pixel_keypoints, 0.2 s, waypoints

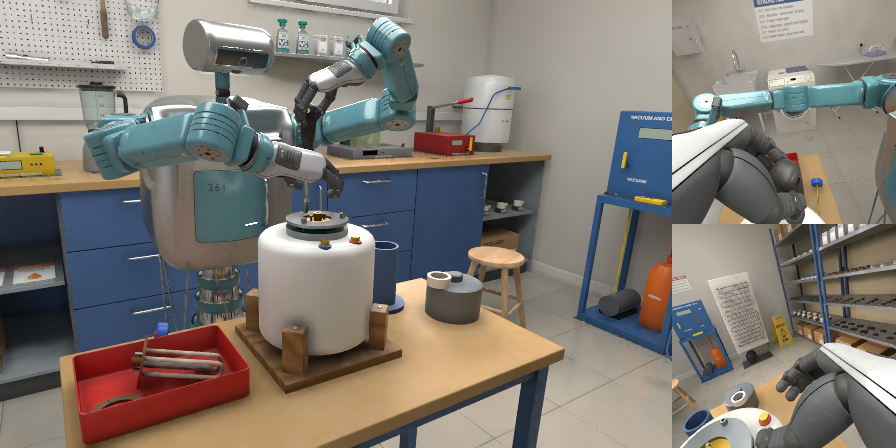R -38 -68 849, 18 36 92, 97 8 -22, 46, tips 15 16 124, 21 77 126, 4 77 125. L -57 -224 992, -42 71 57, 68 -16 71, 23, tips 15 -28 124, 20 -66 125, 2 -66 125. Base. Camera 1243, 3 -97 -26

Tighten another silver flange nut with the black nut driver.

R461392500459440501496443499t500500500 L489261488477339493465339509t507451470i500535482m503520491 B500500500
